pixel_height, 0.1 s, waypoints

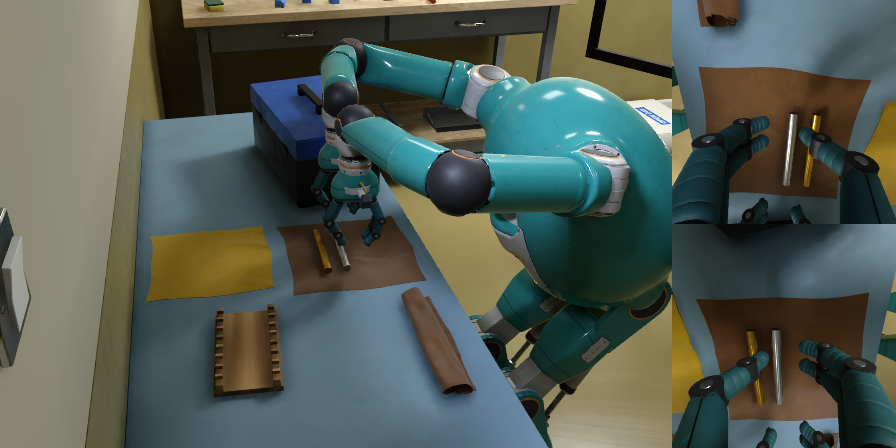R 7 710 1281, 0 100 0, 98 0 20, 32, tips 0 -25 146, 12 24 147, -12 24 147. L 32 711 1155, 0 100 0, -98 0 -20, 33, tips 0 26 146, 12 -24 147, -12 -24 146. Base. Camera 788, 0 51 86, 100 0 0

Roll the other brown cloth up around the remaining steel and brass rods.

R344206073500499500501t500499500i500500500m500500500 L360237073501499498501t500500500i500500500m500500500 B500500500
